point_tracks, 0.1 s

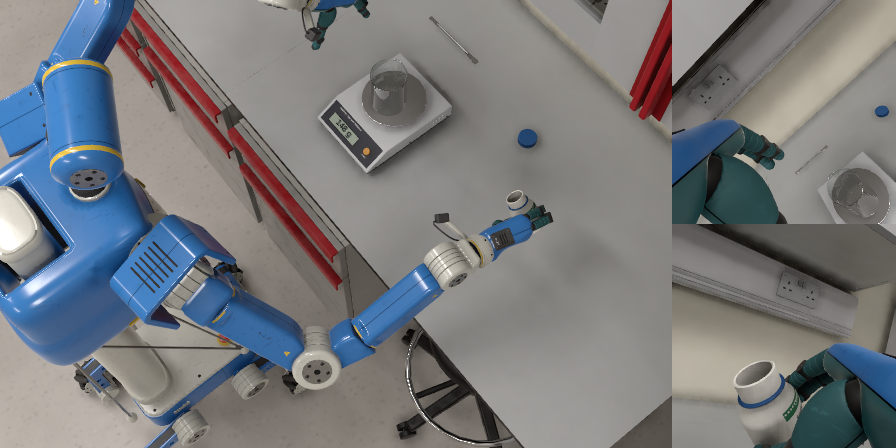R 382 -14 1843, 47 -26 84, 80 -27 -54, 46, tips 16 18 124, 21 79 125, 4 80 125. L 8 -376 1751, 6 41 91, -78 59 -22, 96, tips 15 12 123, 21 -106 124, 4 -106 125. Camera 1866, -6 -41 -91
0: (506.1, 232.1, 1.742)
1: (510.1, 220.5, 1.861)
2: (540.2, 211.4, 1.825)
3: (0.016, 0.018, 0.124)
4: (0.021, 0.079, 0.125)
5: (0.004, 0.080, 0.125)
10: (335.9, -14.1, 1.642)
11: (315.6, 43.0, 1.738)
12: (362.9, 10.2, 1.764)
13: (0.015, 0.012, 0.123)
14: (0.021, -0.106, 0.124)
15: (0.004, -0.106, 0.125)

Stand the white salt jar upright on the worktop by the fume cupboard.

0: (517.5, 254.8, 1.744)
1: (522.7, 236.9, 1.857)
2: (547.5, 234.2, 1.831)
3: (0.017, 0.038, 0.120)
4: (0.020, 0.064, 0.123)
5: (0.004, 0.072, 0.123)
10: (335.7, -14.2, 1.642)
11: (315.5, 43.0, 1.738)
12: (362.8, 10.1, 1.763)
